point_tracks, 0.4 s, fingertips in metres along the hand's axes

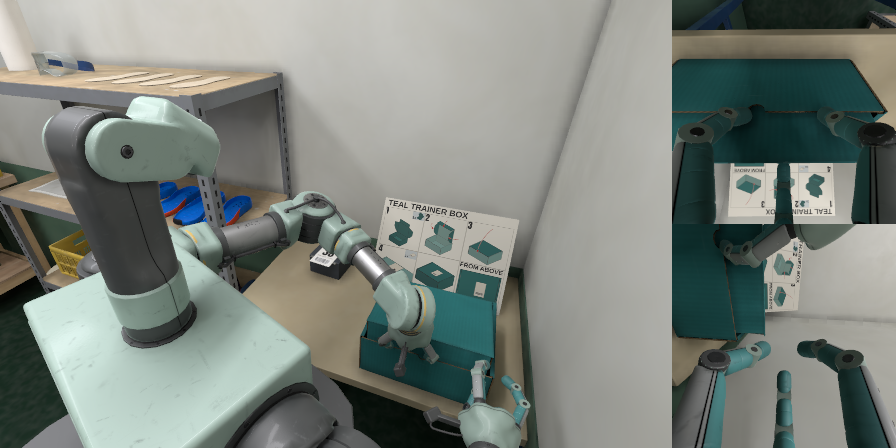R 290 290 659, 39 -42 82, 44 -70 -56, 36, tips 0 -26 146, 23 13 146, -23 13 146. L 177 272 826, 19 52 83, -97 25 6, 87, tips 0 51 147, 43 -24 147, -47 -28 147. Base. Camera 800, -1 -86 -51
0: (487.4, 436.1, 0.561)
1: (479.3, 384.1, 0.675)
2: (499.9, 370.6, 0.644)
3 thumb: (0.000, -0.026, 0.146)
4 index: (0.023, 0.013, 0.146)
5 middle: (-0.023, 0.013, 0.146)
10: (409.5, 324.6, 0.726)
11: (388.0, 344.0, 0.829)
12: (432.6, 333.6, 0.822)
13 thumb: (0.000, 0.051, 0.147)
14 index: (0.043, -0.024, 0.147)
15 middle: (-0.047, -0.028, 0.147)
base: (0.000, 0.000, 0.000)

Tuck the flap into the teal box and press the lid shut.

0: (487.6, 436.8, 0.560)
1: (479.6, 384.6, 0.674)
2: (500.2, 371.2, 0.643)
4 index: (0.023, 0.013, 0.147)
5 middle: (-0.023, 0.014, 0.146)
10: (405.8, 342.4, 0.731)
11: (383.4, 362.3, 0.830)
12: (429.8, 351.6, 0.825)
13 thumb: (0.000, 0.054, 0.147)
14 index: (0.046, -0.027, 0.147)
15 middle: (-0.047, -0.027, 0.147)
